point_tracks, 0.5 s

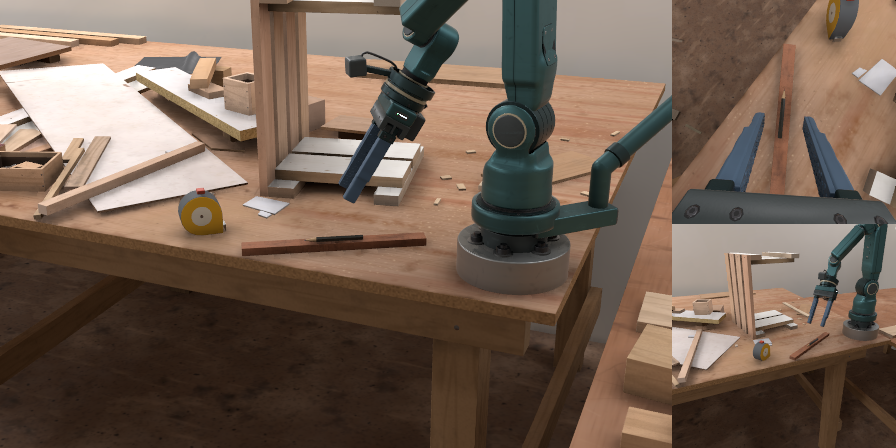R 20 -53 1311, -49 82 29, -11 -38 92, 45. Camera 548, -2 -92 -38
0: (392.9, 111.1, 1.277)
1: (352.1, 193.4, 1.282)
2: (346.4, 177.3, 1.341)

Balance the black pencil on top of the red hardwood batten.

0: (404.0, 83.5, 1.264)
1: (363.0, 166.8, 1.269)
2: (357.0, 151.7, 1.329)
